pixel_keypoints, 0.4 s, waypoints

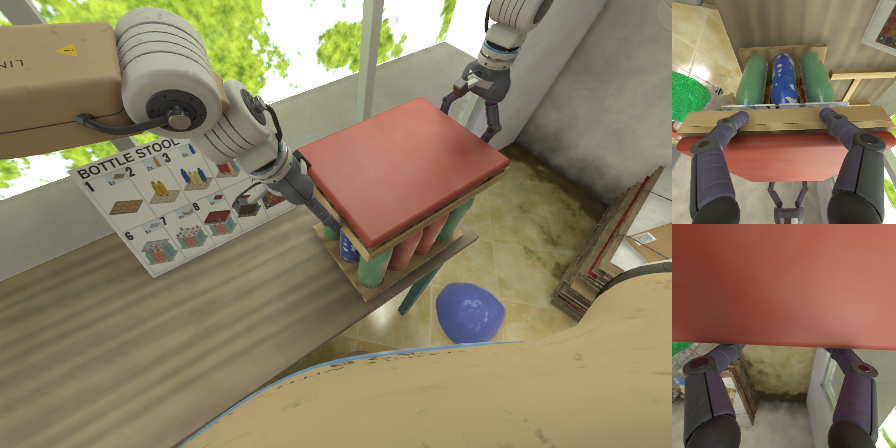R 272 -199 610, -3 57 82, -55 -69 46, 84, tips 0 -51 146, 0 50 147. L -28 -34 503, 36 30 88, -55 -70 47, 84, tips 0 51 146, 0 -50 147. Base. Head -21 56. Camera 1483, 0 -55 -83

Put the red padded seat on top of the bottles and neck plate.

R656276508649379504611338509t500499500i500501499 L469410517485432510515484517t500499500i500503501 B500500500
